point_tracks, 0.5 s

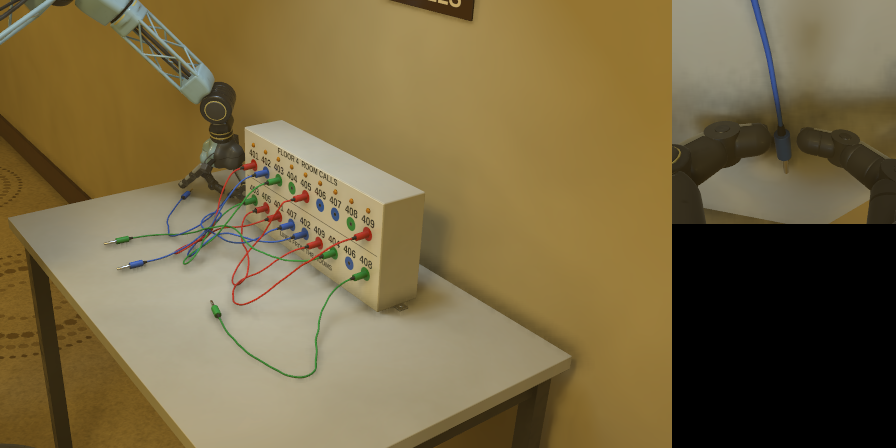R -292 -82 2177, 1 80 61, -89 -27 36, 20, tips 0 -23 158, 30 125 157, 0 21 160, -30 123 159. Base. Camera 888, 3 -90 -43
0: (223.0, 155.1, 2.104)
1: (233.3, 194.6, 2.169)
2: (220.8, 190.9, 2.184)
3: (0.000, -0.023, 0.158)
4: (0.030, 0.125, 0.157)
5: (0.000, 0.021, 0.160)
6: (-0.030, 0.123, 0.159)
base: (0.000, 0.000, 0.000)

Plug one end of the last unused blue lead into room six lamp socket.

0: (223.1, 160.1, 2.110)
1: (233.4, 199.3, 2.175)
2: (220.8, 195.6, 2.189)
3: (0.000, -0.022, 0.158)
5: (0.000, 0.019, 0.160)
6: (-0.030, 0.125, 0.156)
